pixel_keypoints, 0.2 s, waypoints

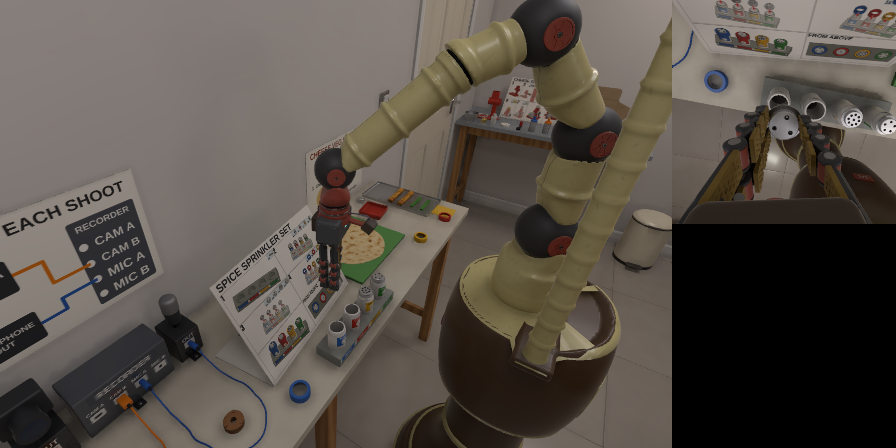R -7 123 872, -2 83 56, 35 -51 78, 31. Base. Camera 1695, 1 -84 -55

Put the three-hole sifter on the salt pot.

R500540513497608515502591508 B500500500
